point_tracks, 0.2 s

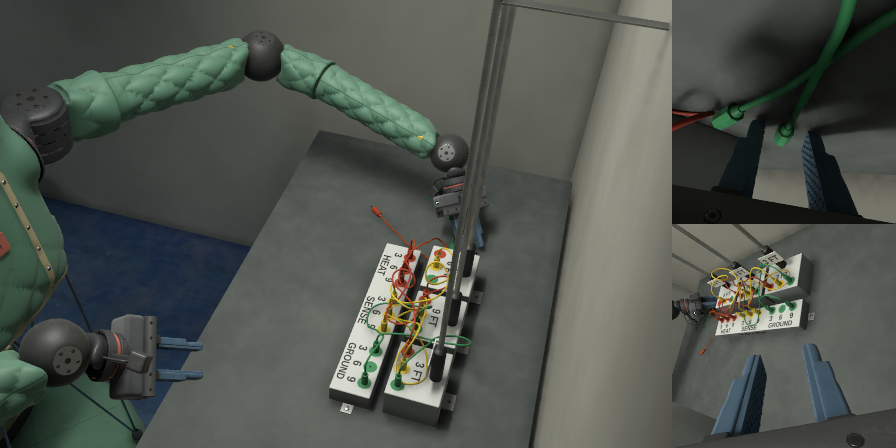R -210 201 1167, 74 17 66, 5 95 -30, 31. L 302 44 1777, 23 97 -1, 94 -22 26, 30. Base. Camera 1249, 1 -74 -68
0: (116.7, 355.6, 1.088)
1: (191.7, 343.0, 1.174)
2: (191.6, 377.6, 1.159)
10: (457.6, 190.6, 1.778)
11: (480.0, 240.3, 1.784)
12: (459.8, 245.4, 1.770)
base: (0.000, 0.000, 0.000)

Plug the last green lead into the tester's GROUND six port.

10: (457.4, 190.9, 1.778)
11: (473.8, 242.1, 1.780)
12: (465.6, 244.2, 1.775)
